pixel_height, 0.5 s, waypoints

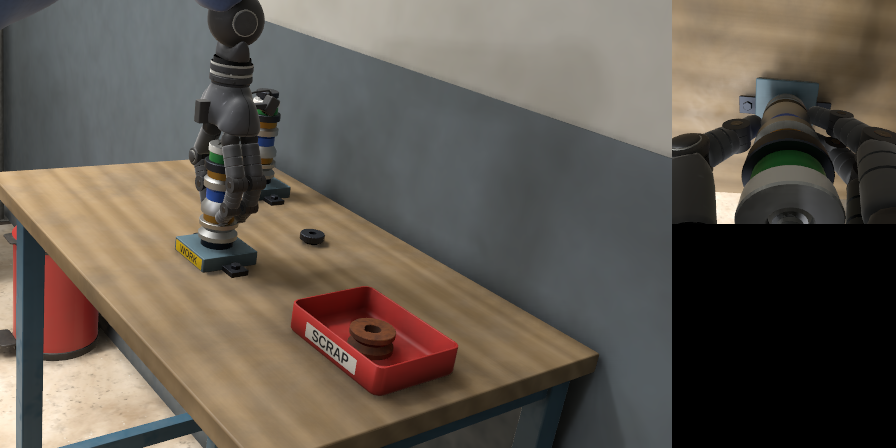R -114 410 1133, 1 100 0, 62 0 -79, 46, tips 0 -34 176, 15 34 178, -15 34 178. Camera 497, 5 35 94, 99 -14 0

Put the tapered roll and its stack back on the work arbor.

R219199091500500500519t500490501i500511500m500511500
